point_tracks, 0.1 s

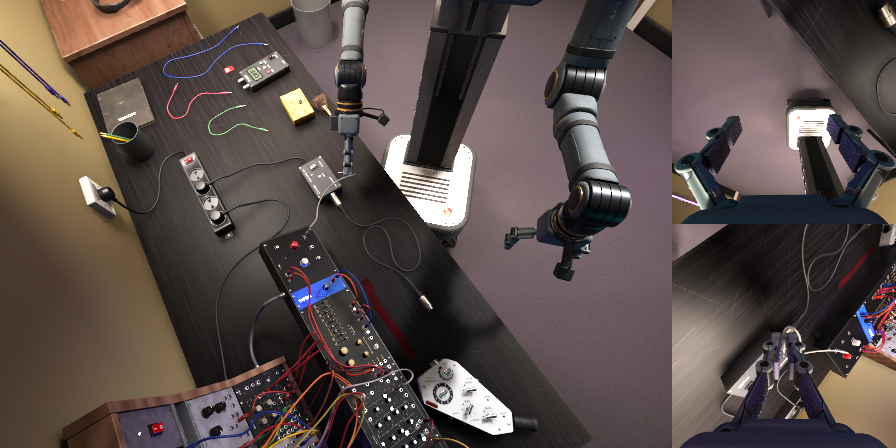R 32 -150 971, -1 89 45, -7 45 -89, 6. L 427 57 778, 7 39 92, -97 -20 16, 106. Camera 920, -7 -39 -92
0: (348.3, 121.1, 0.917)
1: (347.3, 165.4, 0.982)
2: (346.9, 168.4, 0.959)
10: (562.6, 228.6, 0.667)
11: (503.9, 243.6, 0.788)
12: (566.0, 256.0, 0.767)

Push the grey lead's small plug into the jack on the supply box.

0: (342.3, 118.2, 0.928)
1: (343.5, 164.4, 0.976)
2: (342.1, 165.7, 0.957)
10: (562.4, 228.3, 0.668)
11: (503.7, 243.5, 0.788)
12: (565.9, 255.9, 0.767)
